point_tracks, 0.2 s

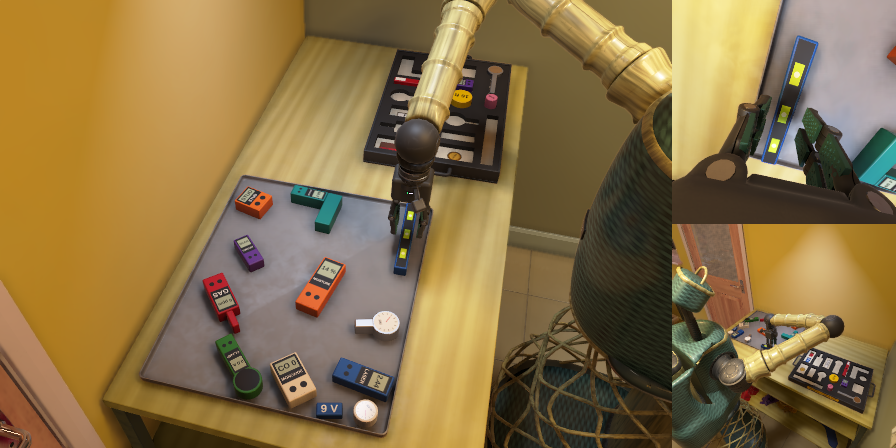R 159 -3 1406, 1 68 73, -98 -15 15, 44. Base. Camera 1899, 0 -68 -73
0: (411.6, 182.1, 1.318)
1: (421.7, 224.1, 1.401)
2: (392.8, 219.6, 1.411)
base: (0.000, 0.000, 0.000)

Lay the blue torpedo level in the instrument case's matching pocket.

0: (411.8, 183.8, 1.323)
1: (421.4, 225.5, 1.406)
2: (392.6, 221.1, 1.415)
